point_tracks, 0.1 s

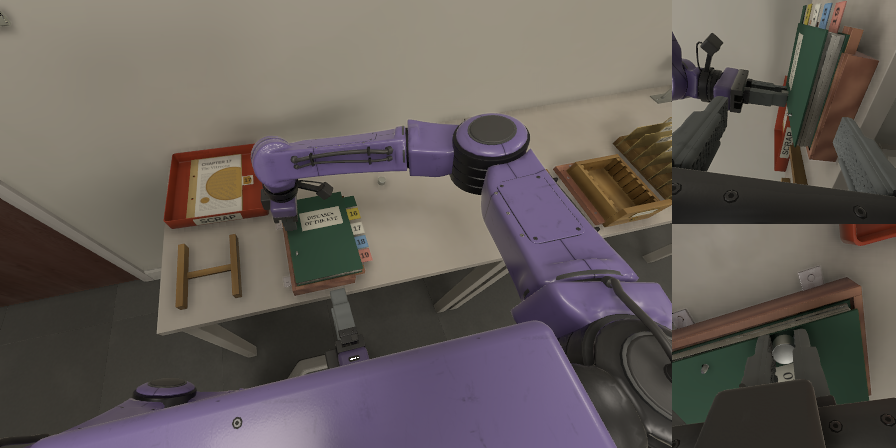R -108 -7 702, -1 49 87, -10 -86 49, 19. L 6 161 585, -23 -81 53, 1 55 84, 94. Base. Head -12 60. Camera 684, 0 -49 -87
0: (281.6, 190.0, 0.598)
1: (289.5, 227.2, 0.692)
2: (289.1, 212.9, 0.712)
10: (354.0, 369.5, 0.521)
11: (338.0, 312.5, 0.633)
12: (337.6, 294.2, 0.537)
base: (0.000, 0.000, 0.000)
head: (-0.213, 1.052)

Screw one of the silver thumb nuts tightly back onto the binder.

0: (281.9, 190.2, 0.596)
1: (287.0, 223.1, 0.697)
2: (292.3, 217.0, 0.705)
10: (354.4, 369.8, 0.521)
11: (338.2, 312.7, 0.632)
12: (337.9, 294.5, 0.536)
